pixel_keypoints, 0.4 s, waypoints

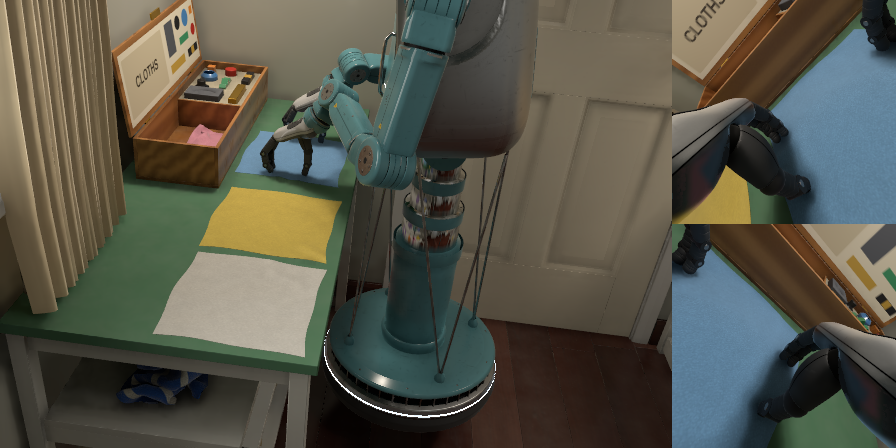R -78 -227 1832, -8 85 52, -98 -15 9, 64, tips 14 7 125, 21 86 125, 4 86 125. L -113 -132 1671, -9 85 52, 98 17 -10, 64, tips 15 -7 124, 21 -86 125, 4 -86 126. Base. Camera 1493, 7 -85 -52

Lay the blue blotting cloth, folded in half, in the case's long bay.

R472304501483372501455366501t501503500i500492500m500492500 L455345501464419501438413500t500494500i500508500m500508500 B500500500
